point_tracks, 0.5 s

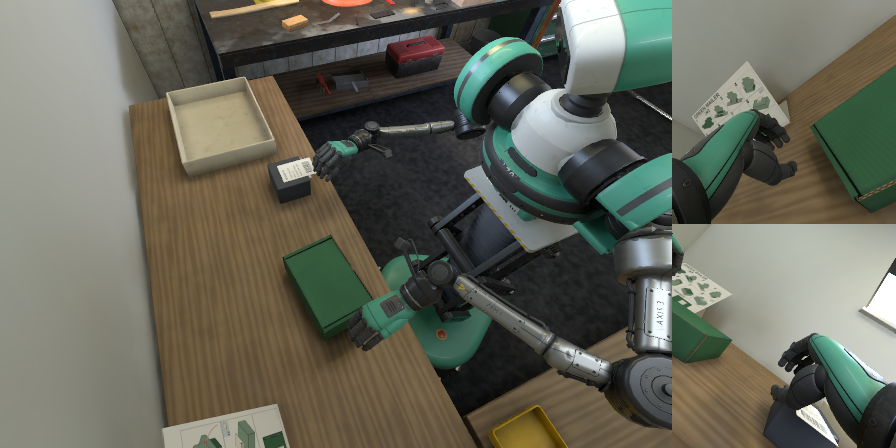R -33 -149 1014, -60 78 16, -40 -12 -91, 30, tips 15 24 124, 21 70 125, 5 69 125, -13 70 121, -27 72 109. L 61 232 734, -28 65 71, 85 -19 50, 30, tips 15 -24 125, 21 -70 125, 4 -69 126, -12 -69 121, -27 -72 110. Base. Camera 867, 3 -56 -83
0: (347.9, 143.0, 0.995)
1: (327.8, 176.9, 1.037)
2: (320.8, 172.7, 0.992)
3: (0.015, 0.024, 0.124)
4: (0.021, 0.070, 0.125)
5: (0.005, 0.069, 0.125)
6: (-0.013, 0.070, 0.121)
7: (-0.027, 0.072, 0.109)
10: (382.6, 301.2, 0.649)
11: (371.0, 322.9, 0.747)
12: (353.0, 330.6, 0.721)
13: (0.015, -0.024, 0.125)
14: (0.021, -0.070, 0.125)
15: (0.004, -0.069, 0.126)
16: (-0.012, -0.069, 0.121)
17: (-0.027, -0.072, 0.110)
base: (0.000, 0.000, 0.000)

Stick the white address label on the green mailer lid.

0: (353.8, 129.0, 1.076)
1: (330.1, 157.9, 1.109)
2: (324.4, 151.1, 1.064)
4: (0.020, 0.070, 0.126)
10: (386.1, 308.1, 0.641)
11: (374.0, 329.2, 0.739)
12: (355.9, 337.3, 0.714)
14: (0.021, -0.071, 0.125)
15: (0.004, -0.070, 0.125)
16: (-0.012, -0.070, 0.121)
